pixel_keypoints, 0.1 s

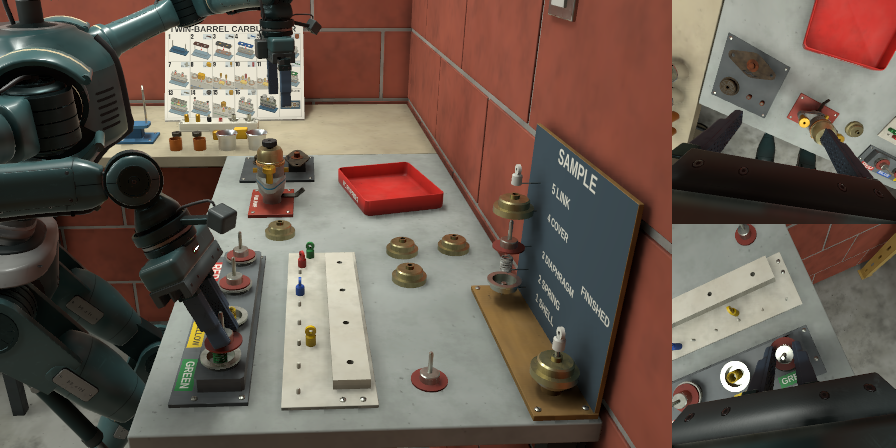R -137 128 767, 42 86 30, -14 39 -91, 24. L -120 -274 1339, 0 91 41, 30 39 -87, 110. Base. Camera 504, 0 -91 -41

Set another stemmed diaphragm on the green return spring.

R333536504386650498378672510 L441218500 B500500500
